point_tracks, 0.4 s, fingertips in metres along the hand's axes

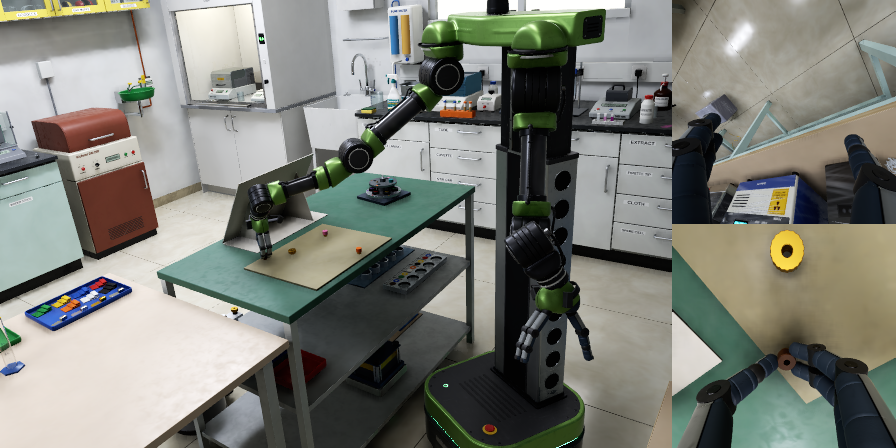R -254 102 2007, 9 92 37, 38 31 -87, 11, tips 0 -14 145, 12 14 146, -12 14 146. L 451 267 1166, -4 100 2, 98 3 18, 126, tips 0 75 145, 12 -74 147, -12 -74 147. Base. Camera 848, -9 -92 -37
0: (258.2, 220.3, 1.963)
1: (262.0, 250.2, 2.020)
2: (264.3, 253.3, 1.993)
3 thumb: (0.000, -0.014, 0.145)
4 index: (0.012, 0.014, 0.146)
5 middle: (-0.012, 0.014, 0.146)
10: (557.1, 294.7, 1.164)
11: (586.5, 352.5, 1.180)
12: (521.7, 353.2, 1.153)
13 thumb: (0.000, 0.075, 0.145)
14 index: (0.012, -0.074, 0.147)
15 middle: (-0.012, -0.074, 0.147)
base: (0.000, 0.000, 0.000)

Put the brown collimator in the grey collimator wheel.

0: (258.6, 220.0, 1.963)
1: (262.8, 250.4, 2.016)
2: (264.3, 252.4, 1.999)
3 thumb: (0.000, -0.008, 0.142)
4 index: (0.012, 0.008, 0.144)
5 middle: (-0.012, 0.009, 0.144)
10: (557.0, 294.7, 1.164)
11: (586.5, 352.5, 1.180)
12: (521.6, 353.2, 1.153)
